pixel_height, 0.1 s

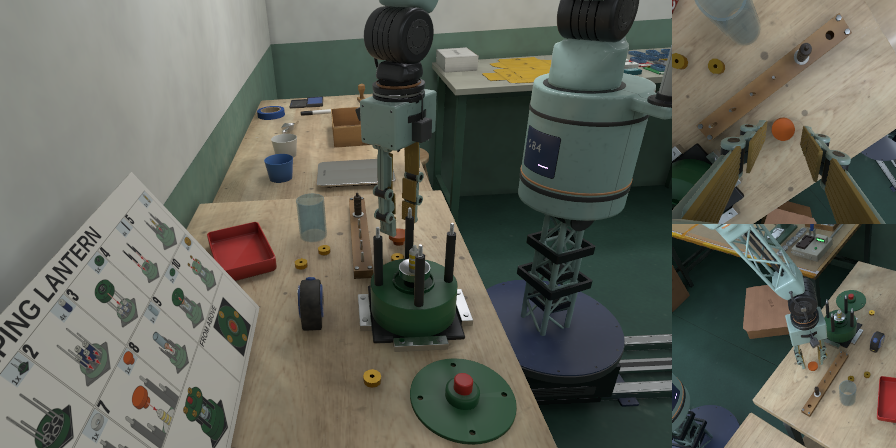R 97 463 834, 1 100 0, 70 -1 71, 56. Base. Camera 525, -3 49 87, 100 6 0

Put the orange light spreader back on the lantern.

R398217058500500501500
